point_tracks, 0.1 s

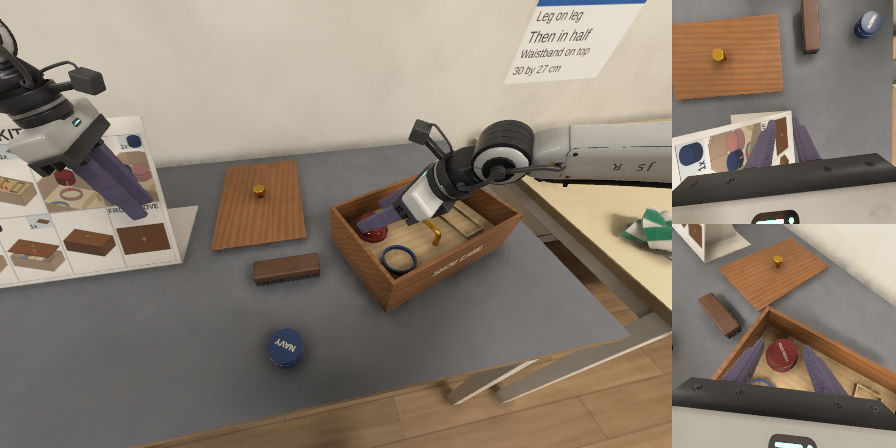R 82 -19 537, -48 27 83, 62 -57 54, 72. L -356 -35 469, 17 65 74, 24 70 -68, 30. Base. Head 0 46. Camera 473, 0 -69 -72
0: (417.9, 192.7, 0.437)
1: (362.0, 226.6, 0.512)
2: (385.9, 202.1, 0.562)
10: (79.0, 146.1, 0.381)
11: (134.7, 213.3, 0.452)
12: (142.1, 195.3, 0.486)
base: (0.000, 0.000, 0.000)
head: (0.000, 0.804)

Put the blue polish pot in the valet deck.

0: (417.9, 172.4, 0.395)
1: (359.0, 215.2, 0.470)
2: (384.4, 189.1, 0.520)
10: (79.0, 146.2, 0.381)
11: (134.7, 213.3, 0.452)
12: (142.1, 195.3, 0.486)
